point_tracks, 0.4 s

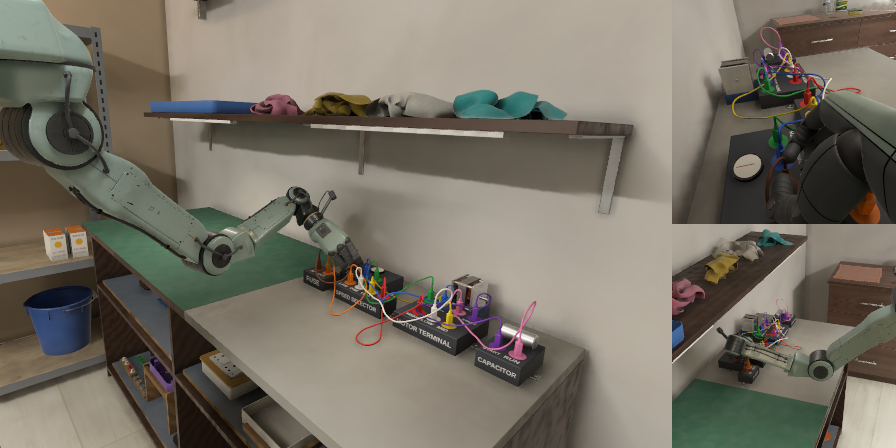R 64 113 1191, 59 72 36, 28 24 -93, 6, tips 22 38 129, 24 74 130, 8 52 89, -13 48 80. Base. Camera 468, 3 -97 -25
0: (332.6, 232.4, 1.148)
1: (355.5, 260.0, 1.203)
2: (358.3, 262.8, 1.179)
3: (0.022, 0.038, 0.129)
4: (0.024, 0.074, 0.130)
5: (0.008, 0.052, 0.089)
6: (-0.013, 0.048, 0.080)
base: (0.000, 0.000, 0.000)

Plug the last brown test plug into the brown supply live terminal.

0: (332.8, 230.2, 1.147)
1: (355.8, 258.1, 1.201)
2: (358.5, 260.7, 1.179)
3: (0.022, 0.039, 0.128)
4: (0.024, 0.072, 0.130)
